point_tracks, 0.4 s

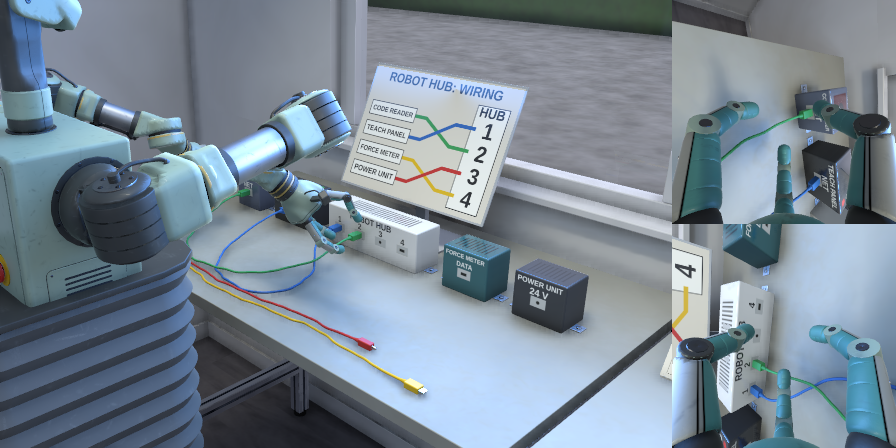R 10 20 1546, 70 58 42, -68 72 12, 69, tips 0 -46 147, 36 20 147, -36 20 146. L -327 -110 1871, 22 39 90, 20 -92 35, 68, tips 0 45 147, 35 -20 147, -35 -20 147. Base. Camera 692, 0 -93 -37
0: (298.3, 198.1, 1.495)
1: (354.5, 216.9, 1.540)
2: (325.2, 248.0, 1.551)
3: (0.000, -0.046, 0.147)
4: (0.036, 0.020, 0.147)
5: (-0.036, 0.020, 0.146)
10: (185.0, 156.7, 1.763)
11: (208.9, 163.3, 1.886)
12: (199.9, 194.8, 1.855)
13: (0.000, 0.045, 0.147)
14: (0.035, -0.020, 0.147)
15: (-0.035, -0.020, 0.147)
base: (0.000, 0.000, 0.000)

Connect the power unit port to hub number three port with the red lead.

0: (297.0, 212.0, 1.412)
1: (355.6, 243.5, 1.410)
2: (328.8, 267.5, 1.441)
3: (0.000, -0.041, 0.147)
4: (0.035, 0.021, 0.147)
5: (-0.036, 0.021, 0.147)
10: (165.8, 161.9, 1.711)
11: (169.7, 167.6, 1.837)
12: (171.0, 199.9, 1.806)
13: (0.000, 0.042, 0.146)
14: (0.036, -0.021, 0.146)
15: (-0.035, -0.021, 0.146)
